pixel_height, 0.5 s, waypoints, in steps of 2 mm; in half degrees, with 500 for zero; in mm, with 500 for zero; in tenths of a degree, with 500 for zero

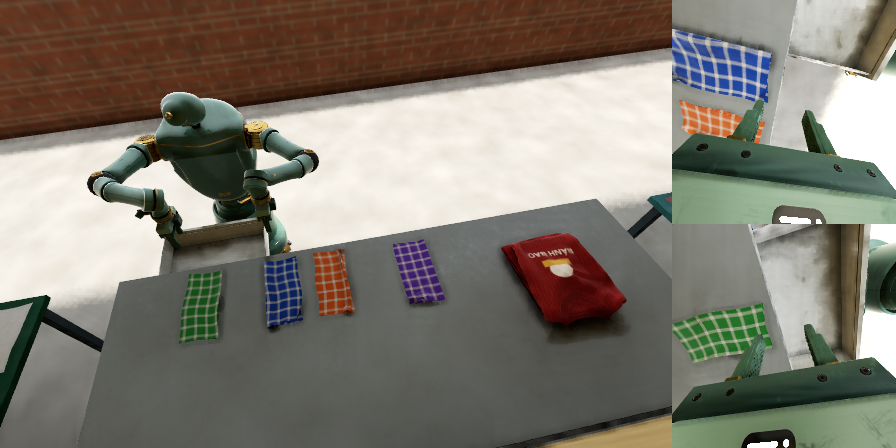R -638 979 729, -1 100 -1, -16 0 99, 55. L -300 976 784, 2 100 -9, -15 9 98, 54. Base. Camera 1955, -3 78 62, 100 4 0

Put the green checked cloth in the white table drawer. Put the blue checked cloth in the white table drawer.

R177237488 L268223490 B541517502
